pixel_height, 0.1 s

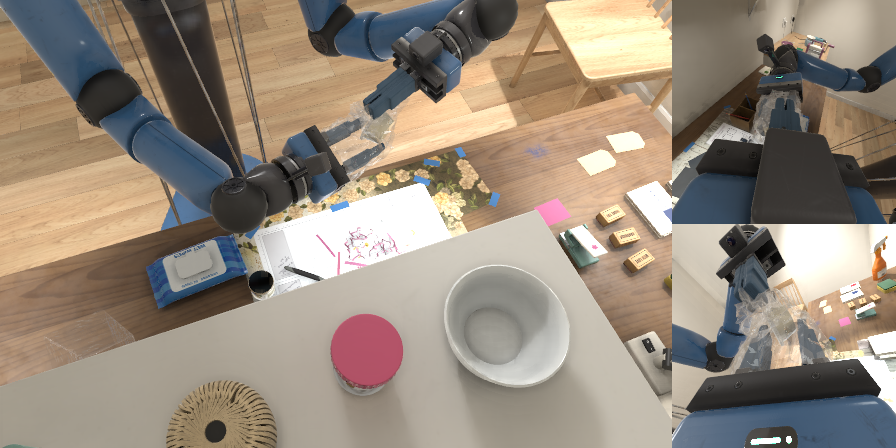R 61 597 475, 79 9 60, 54 36 -76, 38. L 68 537 485, -76 24 -60, -62 0 79, 2. Camera 1016, 2 88 48, 100 -2 0

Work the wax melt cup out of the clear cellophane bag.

R370135420499496496501 L373105479500500500498
